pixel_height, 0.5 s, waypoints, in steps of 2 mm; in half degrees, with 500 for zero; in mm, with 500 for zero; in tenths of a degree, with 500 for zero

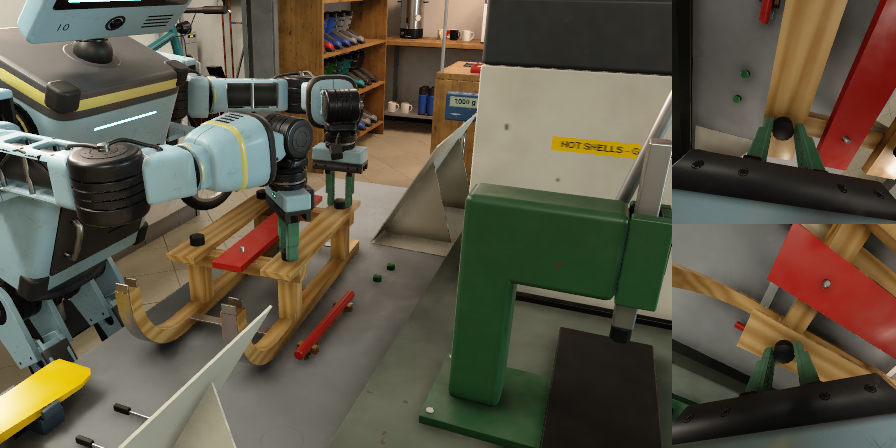R -82 455 999, 0 100 0, -39 0 92, 27. L 11 455 1262, 0 100 0, -94 0 33, 30. Base. Camera 1436, 0 38 93, 100 -1 0

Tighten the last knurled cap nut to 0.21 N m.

R289248491500584500492 L339199490500619500489 B500500500
